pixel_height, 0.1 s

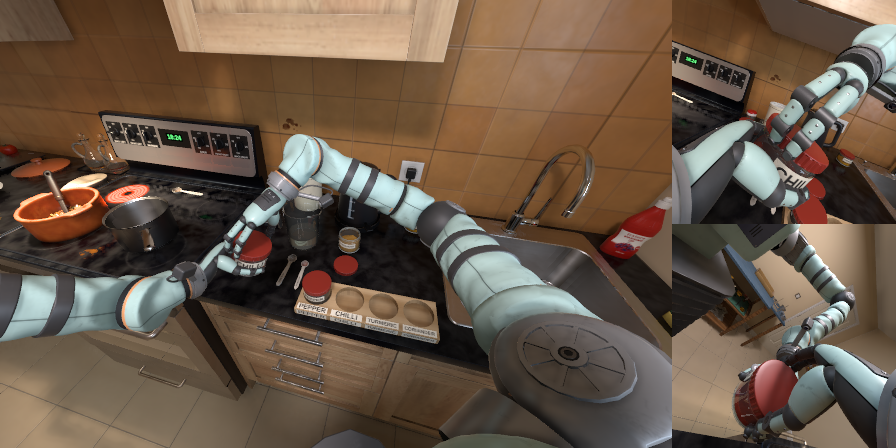R -158 331 349, -35 94 -5, -57 -25 -78, 68, tips 10 1 104, 20 80 105, 4 82 105. L -156 372 352, 88 39 28, 28 5 -96, 52, tips 12 -8 103, 18 -74 104, 3 -71 107. Base. Camera 578, 1 62 78, 100 -2 0

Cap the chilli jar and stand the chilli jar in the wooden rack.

R252242247499505499485t519544490i495465496m498485499 L257256206502496500485t504458488i500526497m501525493 B500500500
